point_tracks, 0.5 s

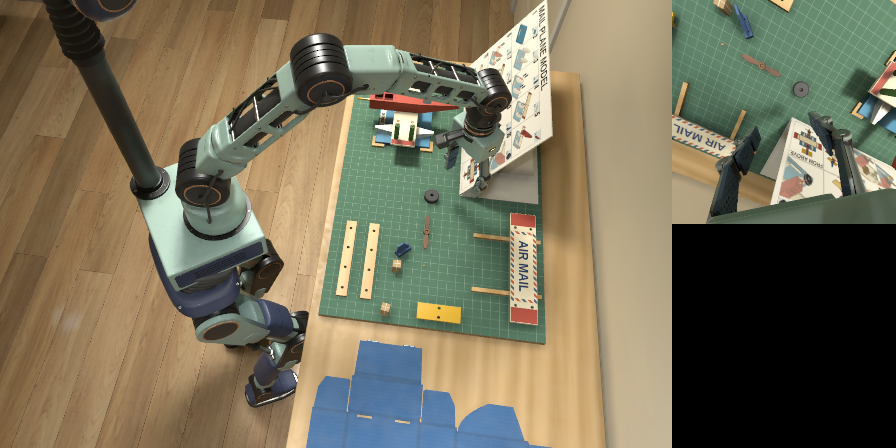R 291 -110 1417, 1 49 87, -57 -71 41, 80. Base. Camera 2176, -1 -50 -87
0: (472.7, 142.7, 1.313)
1: (477.6, 190.0, 1.397)
2: (448.7, 159.9, 1.438)
base: (0.000, 0.000, 0.000)

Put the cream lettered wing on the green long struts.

0: (518.7, 195.5, 1.290)
1: (527.5, 231.4, 1.384)
2: (483.4, 217.2, 1.403)
